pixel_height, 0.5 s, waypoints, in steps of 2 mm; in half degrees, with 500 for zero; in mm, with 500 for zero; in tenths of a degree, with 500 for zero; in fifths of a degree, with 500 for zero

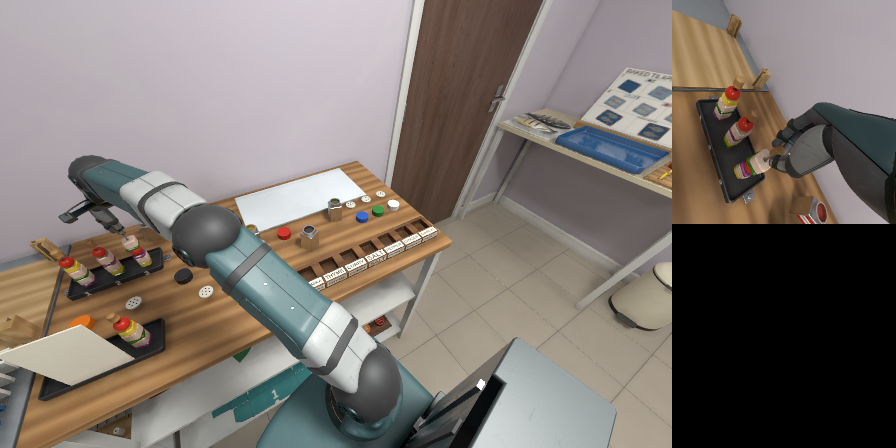R -607 496 495, 0 100 0, -86 0 51, 10, tips 15 33 124, 24 57 126, 6 58 125. Base. Head -42 44. Camera 1521, 0 69 72, 100 0 0

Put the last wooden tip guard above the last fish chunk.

R119230507500500500490t502508498i499495498m500498499 B500500499 E501500
